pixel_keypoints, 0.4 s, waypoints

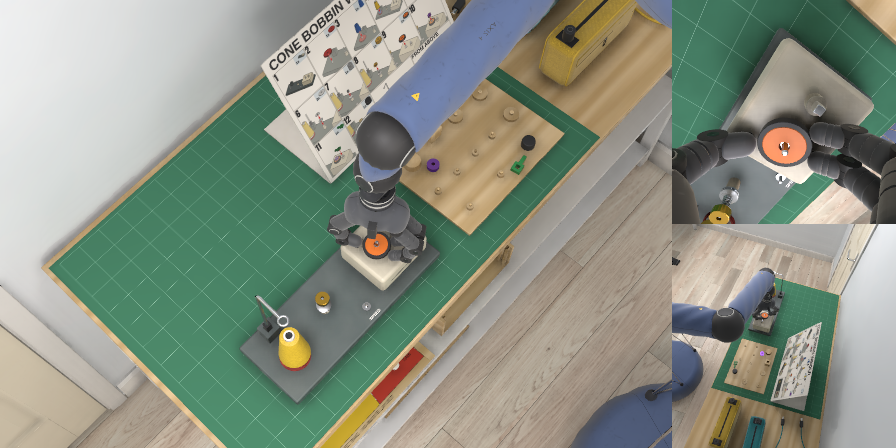R 74 42 1574, 3 49 87, 98 17 -13, 50, tips 0 -38 160, 15 33 161, -15 34 161. Base. Camera 2366, -6 -43 -90

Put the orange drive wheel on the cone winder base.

R548465484526510484560519487t500507498i500503502m500496499 B500500499
